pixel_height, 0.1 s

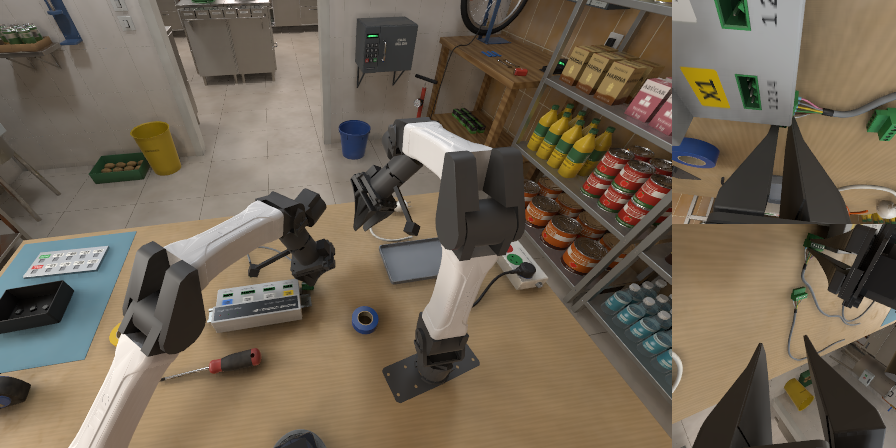R 62 507 502, -60 80 -1, -70 -53 -48, 33. L -64 628 431, 41 91 -1, -1 2 100, 9. Camera 648, 0 70 71, 100 0 0

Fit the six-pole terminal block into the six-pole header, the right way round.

R361226142500500500499 L311280022500499501496
